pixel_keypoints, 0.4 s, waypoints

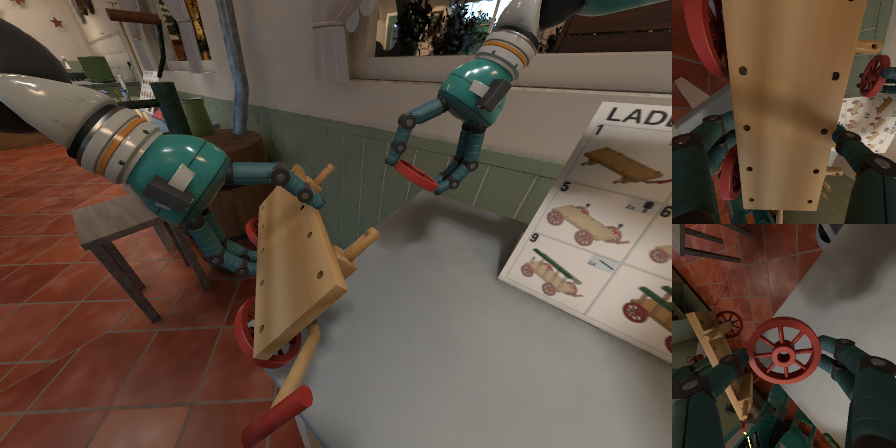R 127 -84 348, -49 75 44, 87 39 30, 72, tips 0 -46 146, 12 43 146, -12 43 146. L -68 11 279, 68 47 56, 68 -68 -26, 98, tips 0 59 146, 12 -56 147, -12 -56 147. Base. Head -3 36. Camera 1050, 0 -81 -58

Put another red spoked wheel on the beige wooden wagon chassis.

R610267383518360323555414371t500529494i500475496m500474496 L341426496471468504421551490t500474500i500521500m500521500 B500500500 E500500
